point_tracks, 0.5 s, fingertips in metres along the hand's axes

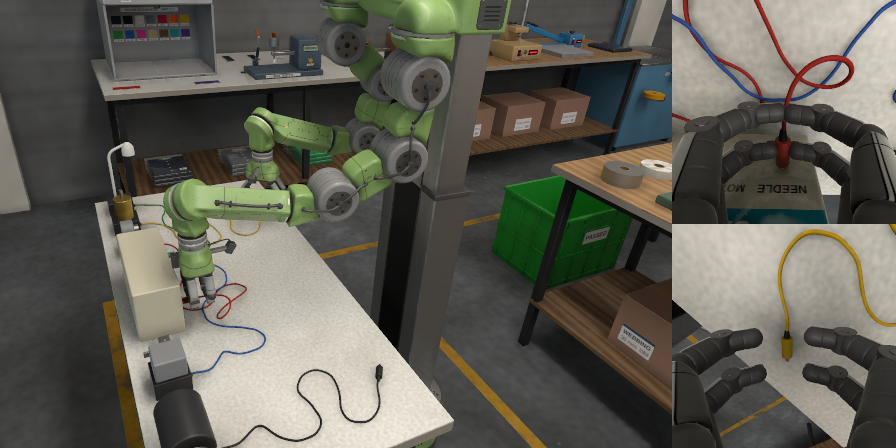R -218 -56 1566, -5 87 49, -98 -14 15, 32, tips 18 -24 131, 18 24 131, -18 24 131, -18 -24 131. L -306 171 1170, -4 86 51, 44 47 -76, 0, tips 19 6 130, 18 -6 132, -18 -12 130, -18 11 130. Base. Camera 795, 5 -87 -50
0: (261.5, 167.7, 1.506)
1: (270.6, 205.7, 1.562)
2: (253.9, 203.3, 1.569)
3 thumb: (0.018, -0.024, 0.131)
4 index: (0.018, 0.024, 0.131)
5 middle: (-0.018, 0.024, 0.131)
6 ring: (-0.018, -0.024, 0.131)
10: (193.6, 254.8, 1.109)
11: (199.7, 301.8, 1.163)
12: (197.6, 296.5, 1.178)
13 thumb: (0.019, 0.006, 0.130)
14 index: (0.018, -0.006, 0.132)
15 middle: (-0.018, -0.012, 0.130)
16 ring: (-0.018, 0.011, 0.130)
base: (0.000, 0.000, 0.000)

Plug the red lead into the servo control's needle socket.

0: (261.5, 167.7, 1.506)
1: (270.6, 205.6, 1.562)
2: (253.9, 203.3, 1.569)
10: (185.7, 255.5, 1.102)
11: (192.1, 303.0, 1.155)
12: (190.1, 297.7, 1.170)
13 thumb: (0.019, -0.012, 0.116)
14 index: (0.018, 0.023, 0.106)
15 middle: (-0.018, 0.015, 0.110)
16 ring: (-0.018, -0.015, 0.110)
